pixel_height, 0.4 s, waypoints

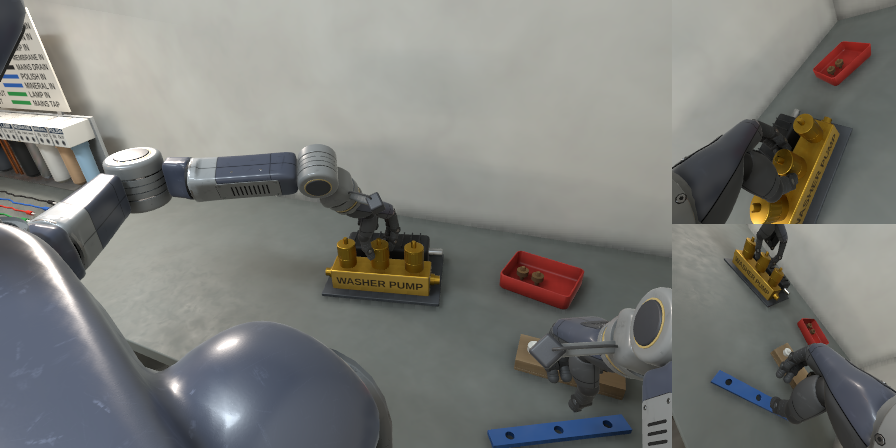R 248 499 374, 0 100 0, 0 0 100, 28, tips 15 26 125, 24 68 126, 7 69 126, -10 41 66, -22 39 59. L 32 491 715, -1 100 0, -74 0 -67, 30, tips 15 -25 124, 24 -70 125, 6 -70 126, -10 -40 59, -21 -40 54. Base. Camera 594, -6 51 86, 99 11 0

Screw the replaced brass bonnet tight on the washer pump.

R567386096500500500500t500500500i500500500m500500500r500500500l500500500 L378248103499576499485t499489497i499506499m500509497r500499498l500498498 B500500500
